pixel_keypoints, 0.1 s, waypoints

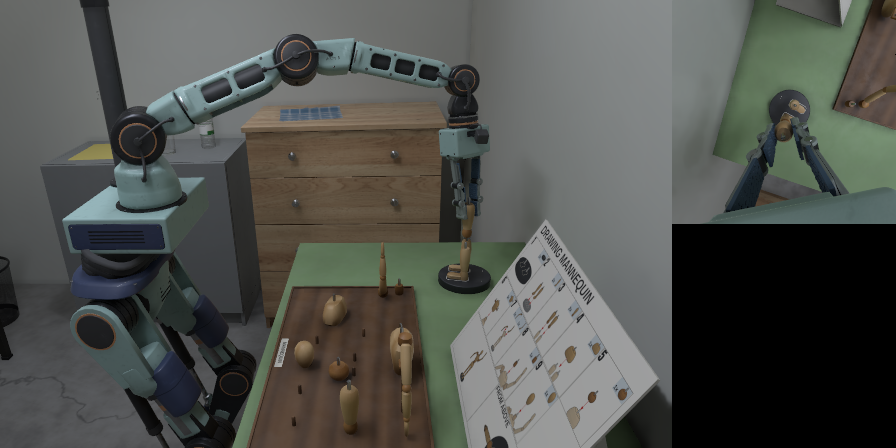R 299 -36 1234, 11 96 24, -87 21 -44, 26. Base. Camera 630, -4 -92 -38

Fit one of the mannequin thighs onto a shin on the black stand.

R627401502633478497626481506 B500500500
